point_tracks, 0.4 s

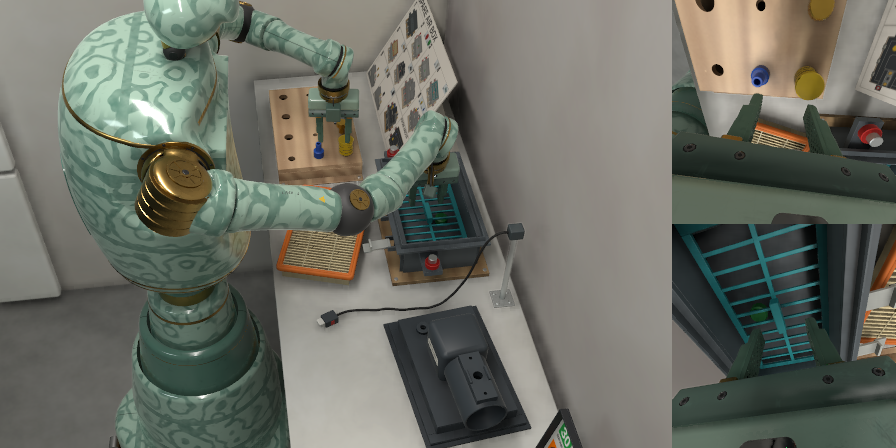R 193 -55 1851, 0 58 81, -99 10 -7, 50. L -4 -201 1983, 0 70 72, 100 2 -2, 50. Base. Camera 1397, -1 -70 -72
0: (430.3, 161.7, 1.753)
1: (441.4, 195.9, 1.853)
2: (409.1, 199.0, 1.848)
10: (332.9, 93.1, 1.897)
11: (348.5, 135.5, 1.982)
12: (317.9, 135.0, 1.984)
base: (0.000, 0.000, 0.000)

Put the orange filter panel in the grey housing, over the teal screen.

0: (403.4, 157.6, 1.694)
1: (416.8, 195.9, 1.790)
2: (383.0, 196.9, 1.789)
10: (337.8, 123.5, 1.865)
11: (353.4, 166.8, 1.946)
12: (322.8, 163.0, 1.956)
